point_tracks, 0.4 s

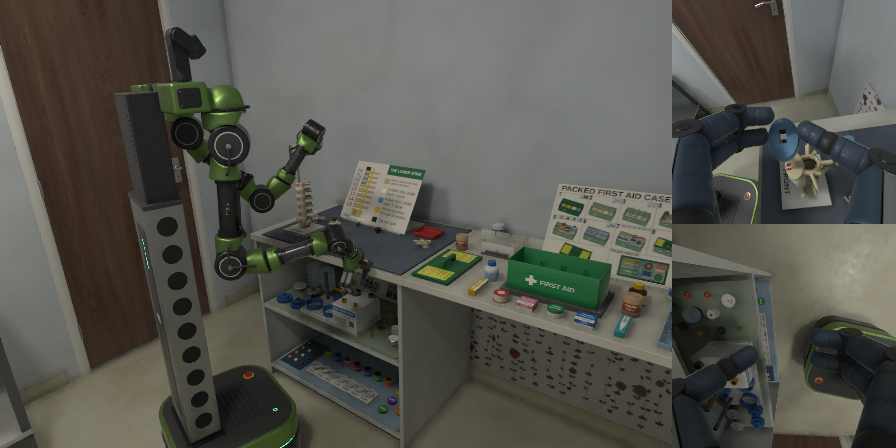R 77 233 1603, 15 93 33, -63 34 -70, 45, tips 0 -31 129, 12 31 131, -12 31 131. L -178 -306 2009, -64 30 71, 74 -2 67, 22, tips 0 20 129, 12 -17 130, -12 -20 131. Base. Camera 1507, -6 -95 -32
0: (352.1, 258.0, 1.564)
1: (362.0, 284.6, 1.626)
2: (351.1, 292.7, 1.581)
3: (0.000, -0.031, 0.129)
4: (0.012, 0.031, 0.131)
5: (-0.012, 0.031, 0.131)
10: (311.1, 142.9, 1.923)
11: (298.7, 154.7, 2.023)
12: (291.2, 153.9, 1.995)
13: (0.000, 0.020, 0.129)
14: (0.012, -0.017, 0.130)
15: (-0.012, -0.020, 0.131)
base: (0.000, 0.000, 0.000)

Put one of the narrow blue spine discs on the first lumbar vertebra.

0: (352.1, 257.9, 1.564)
1: (361.9, 284.6, 1.626)
2: (351.1, 292.7, 1.581)
10: (311.3, 144.8, 1.927)
11: (298.4, 156.7, 2.024)
12: (291.7, 156.0, 1.999)
13: (0.000, 0.018, 0.128)
15: (-0.012, -0.017, 0.129)
